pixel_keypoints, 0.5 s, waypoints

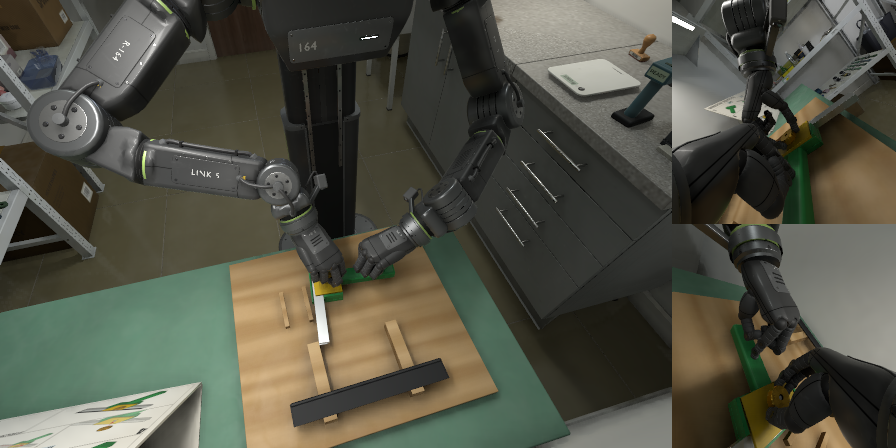R -15 90 643, 2 62 79, 65 59 -48, 22, tips 13 21 105, 20 55 106, 5 55 105, -9 33 55, -18 32 50. L 52 87 656, -31 69 65, 86 -8 50, 0, tips 18 -37 68, 15 -39 104, 5 -36 62, -9 -34 56, -19 -33 51. Base. Camera 613, -2 -61 -79

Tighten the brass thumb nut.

R488515500488564493495577507t505539481i497477491m499481490r500500496l501501497 L549508517529569516520571517t501500500i500497501m501500500r500500500l501500501 B500500500
